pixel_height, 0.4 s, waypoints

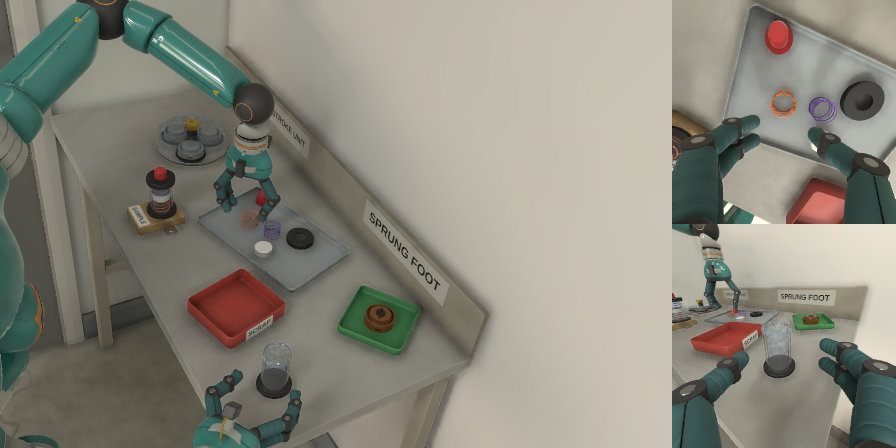R 3 877 658, 39 14 91, 92 0 -39, 77, tips 0 -48 146, 12 47 147, -12 47 147. L -63 880 1086, -1 100 1, 92 1 -39, 52, tips 0 35 146, 12 -34 147, -12 -34 147. Base. Camera 942, 8 63 77, 99 -13 0

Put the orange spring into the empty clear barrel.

R262390065500500500501t500500500i500500500m500500500 L250200063501449499500t500500500i500500500m500500500 B500500500
